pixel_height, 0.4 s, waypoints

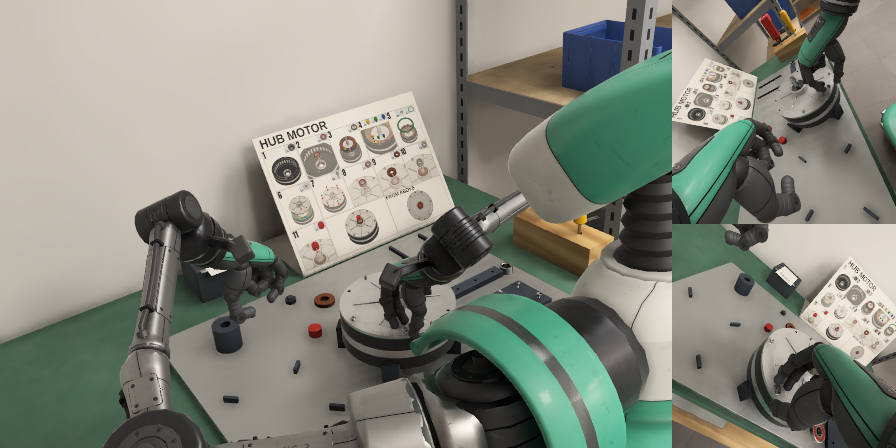R 48 618 835, -1 100 3, -54 -3 84, 19, tips 15 30 125, 24 64 126, 6 63 125, -9 41 65, -22 40 58. L -159 551 802, 1 100 0, -62 0 -79, 16, tips 17 -25 106, 17 -69 108, 6 -44 74, -10 -40 66, -21 -39 60. Base. Camera 742, -4 46 88, 100 9 0

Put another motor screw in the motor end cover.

R410305149499500501501t500500500i500500500m501500500r500500500l501499501 L261309191499501499501t500500500i500500500m500500500r500501499l500500500 B500500500
